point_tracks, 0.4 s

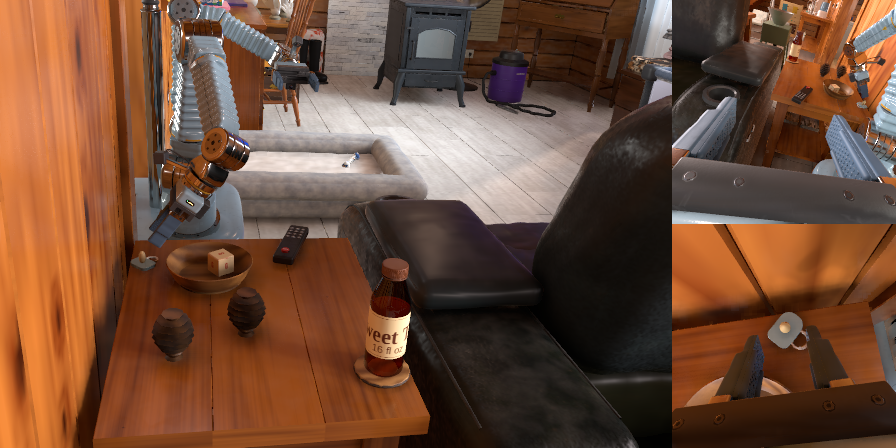R -360 19 1311, -65 74 19, -21 -41 89, 45. L -107 -394 1842, 27 54 -79, -95 1 -31, 94. Camera 645, 7 -91 -40
0: (192.7, 187.9, 1.287)
1: (156.1, 239.5, 1.282)
2: (157.3, 225.7, 1.339)
10: (288.4, 69.1, 1.937)
11: (277.8, 83.1, 1.824)
12: (316.7, 85.2, 1.860)

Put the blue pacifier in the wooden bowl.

0: (189.9, 191.9, 1.289)
1: (153.3, 243.4, 1.283)
2: (154.6, 229.4, 1.341)
10: (288.4, 69.2, 1.938)
11: (277.9, 83.2, 1.825)
12: (316.8, 85.3, 1.860)
